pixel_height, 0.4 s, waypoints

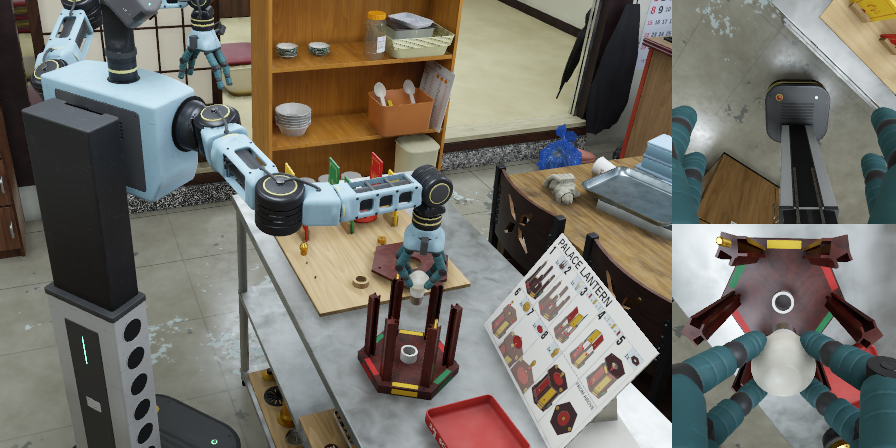R 217 879 1254, 0 100 0, 99 0 -13, 20, tips 19 -18 130, 19 18 130, -19 18 130, -19 -19 130. L -322 684 1878, 0 100 0, 87 0 -49, 112, tips 19 66 131, 19 -66 131, -19 -66 131, -19 66 131. Base. Camera 1126, 2 52 86, 100 -5 0

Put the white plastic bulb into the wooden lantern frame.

R414308164500500500485t500510497i501481492m500483493r501518493 L204076442 B500500500
